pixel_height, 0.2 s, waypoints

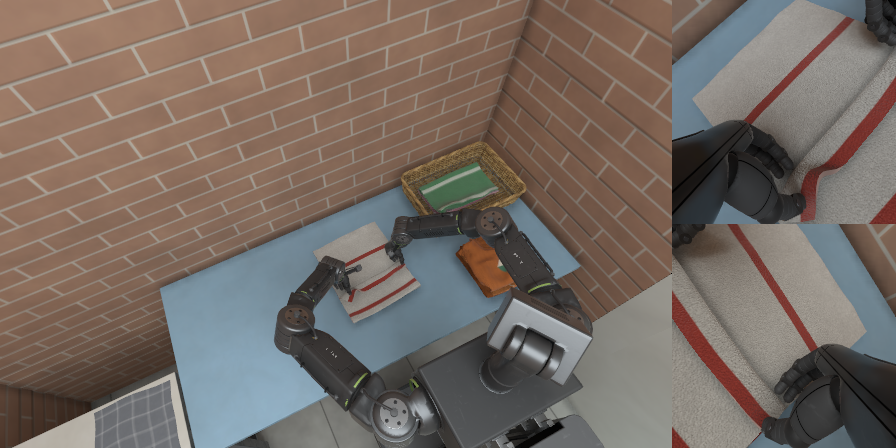R 134 1288 627, 34 87 -37, -59 50 64, 24, tips 13 21 104, 18 58 105, 3 58 105, -11 58 102, -23 60 92. L -50 1288 520, 30 85 -43, 22 -50 -84, 25, tips 13 -21 104, 18 -58 105, 3 -58 105, -10 -58 102, -23 -60 91. Base. Camera 1328, -6 85 52, 100 7 0

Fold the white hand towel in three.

R394255047509500509501t500500500i500500500m500500500r500500500l500500500 L345283048510503509501t500500500i500500500m500500500r500500500l500500501 B500500500
